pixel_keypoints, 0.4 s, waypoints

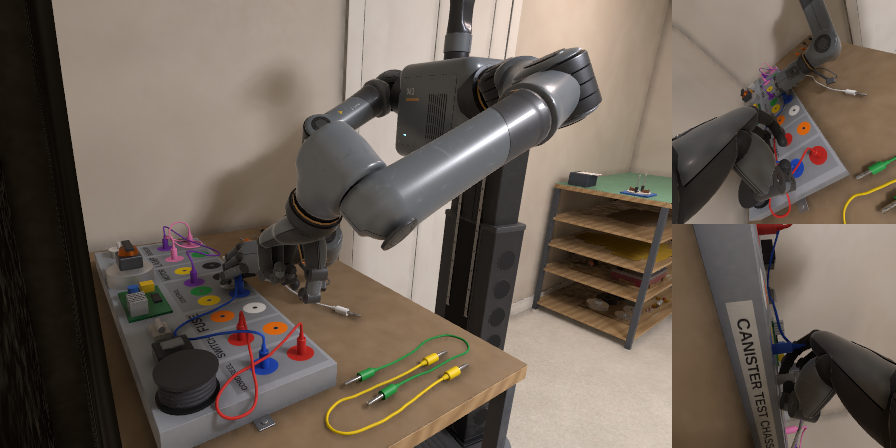R -227 117 851, -80 46 40, -53 -22 -82, 0, tips 11 36 106, 25 55 109, 6 45 63, -14 43 56. L -55 99 559, -3 96 28, 62 24 -75, 9, tips 17 -28 107, 26 -64 109, 6 -44 75, -13 -40 67. Base. Camera 408, 4 -96 -28

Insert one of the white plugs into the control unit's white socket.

R434544498395581498388579498t508516491i499483488m500500501r500500500 L460480499466613496453599502t500500500i500499500m500500500r500500500
